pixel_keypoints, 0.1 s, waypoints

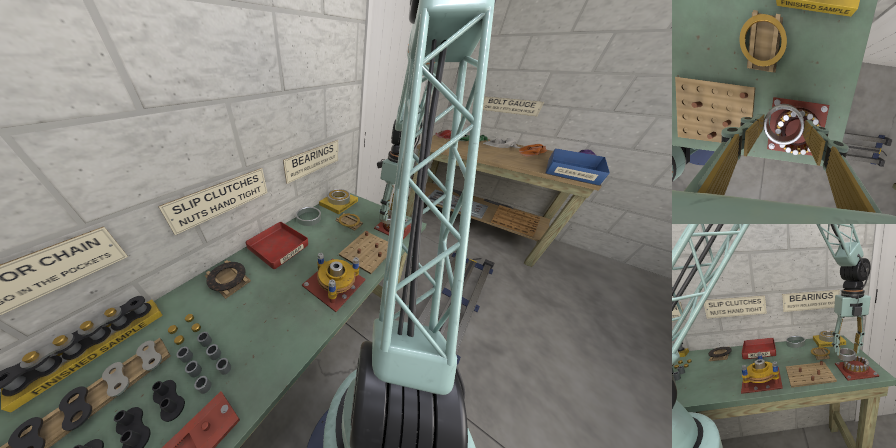R 239 -58 1004, -2 80 60, 65 -45 62, 78. Base. Camera 670, 0 -79 -61

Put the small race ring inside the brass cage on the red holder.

R566442509556483513565472504 B500499500
